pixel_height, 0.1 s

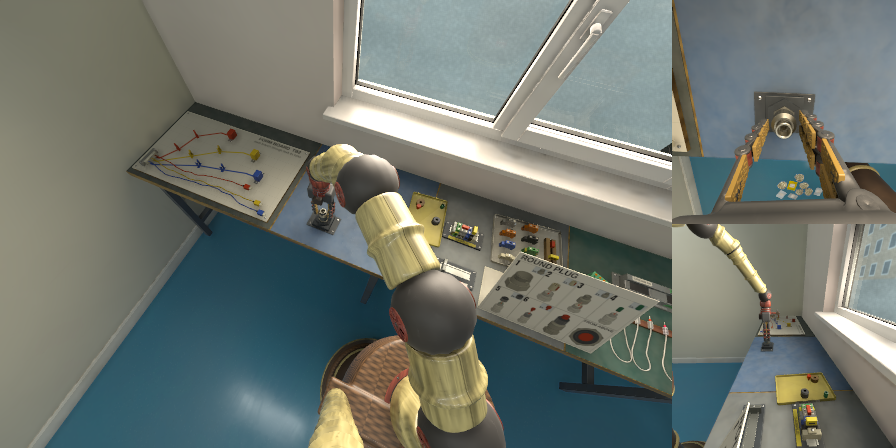R -50 963 559, 0 100 0, 95 0 -32, 50. Camera 1050, 0 89 46, 100 0 0

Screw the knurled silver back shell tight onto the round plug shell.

R322211086500444500480
